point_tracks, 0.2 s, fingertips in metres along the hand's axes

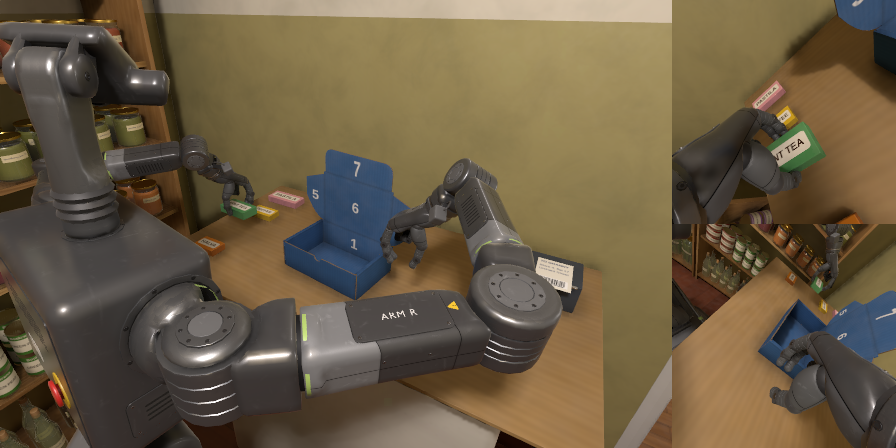R 142 75 816, -1 87 49, -84 -27 47, 32, tips 15 23 124, 24 70 125, 6 70 125, -10 41 66, -21 39 60. L -289 -50 1144, 0 87 49, -60 39 -70, 49, tips 15 -13 124, 24 -77 125, 6 -77 125, -10 -41 58, -22 -41 53. Base. Camera 1469, 1 -87 -49
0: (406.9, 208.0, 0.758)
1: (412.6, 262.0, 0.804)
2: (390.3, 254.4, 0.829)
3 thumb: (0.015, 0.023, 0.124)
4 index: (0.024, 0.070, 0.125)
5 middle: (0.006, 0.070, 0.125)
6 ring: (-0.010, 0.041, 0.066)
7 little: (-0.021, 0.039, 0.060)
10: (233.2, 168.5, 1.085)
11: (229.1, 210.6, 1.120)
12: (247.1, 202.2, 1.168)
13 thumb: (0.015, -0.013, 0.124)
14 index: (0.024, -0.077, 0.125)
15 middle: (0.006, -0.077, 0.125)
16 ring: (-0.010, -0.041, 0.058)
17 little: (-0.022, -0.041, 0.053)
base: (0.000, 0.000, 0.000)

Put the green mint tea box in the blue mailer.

0: (406.8, 208.0, 0.758)
1: (412.5, 262.1, 0.804)
2: (390.2, 254.4, 0.829)
10: (241.2, 164.0, 1.068)
11: (237.3, 205.2, 1.111)
12: (254.3, 200.2, 1.141)
13 thumb: (0.016, -0.027, 0.122)
14 index: (0.023, -0.069, 0.124)
15 middle: (0.006, -0.070, 0.124)
16 ring: (-0.010, -0.042, 0.056)
17 little: (-0.022, -0.042, 0.051)
